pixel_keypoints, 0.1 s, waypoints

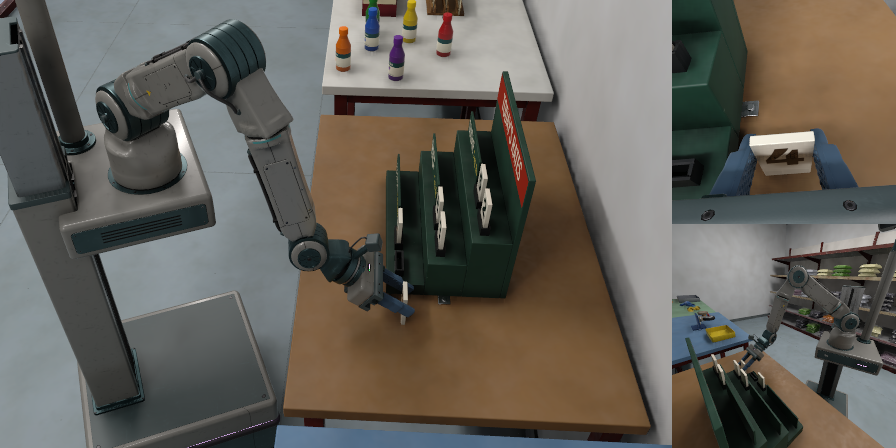R 132 141 1274, 81 46 37, -5 68 -73, 45. Base. Camera 1017, 0 -73 -68

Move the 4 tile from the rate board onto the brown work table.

R518571502568595500569630504 B499500500
